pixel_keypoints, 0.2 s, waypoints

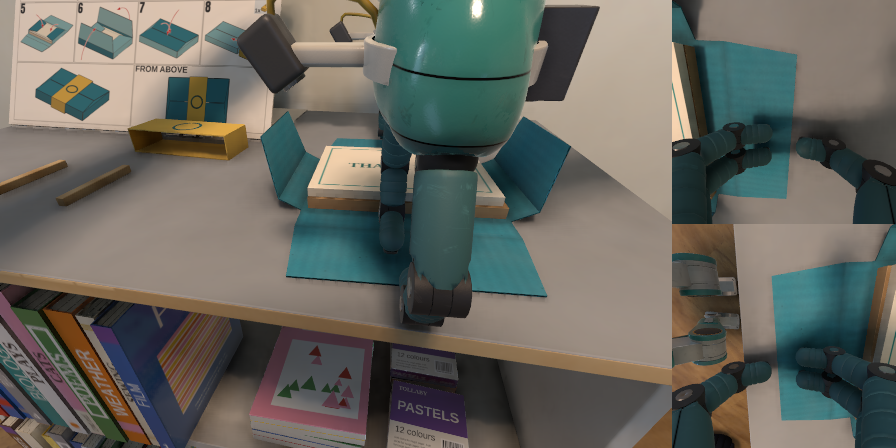R 45 28 195, 1 81 59, 11 -59 80, 20, tips 0 -19 129, 12 18 131, -12 18 131. L 75 -116 429, -1 90 43, 12 -43 90, 20, tips 0 19 130, 12 -18 131, -12 -18 130. Base. Head 11 32. Camera 190, 0 -85 -52

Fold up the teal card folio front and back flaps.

R609270535575628515569548530t500500500i500500500m500500500 L563228512553374515554384507t500500500i500499500m500500500 B500500500 E502499
